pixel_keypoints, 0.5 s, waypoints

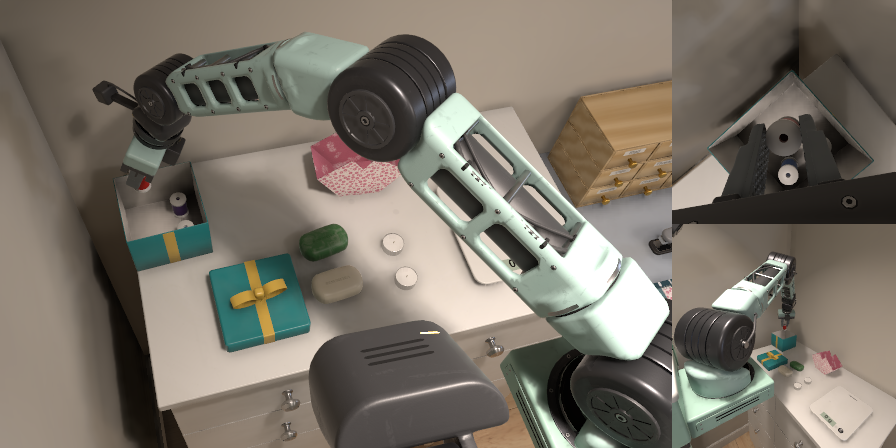R -312 -82 1047, -44 42 79, 18 -82 54, 27. Camera 1016, 7 -54 -84

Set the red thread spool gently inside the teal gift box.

R327415572308481568316452564
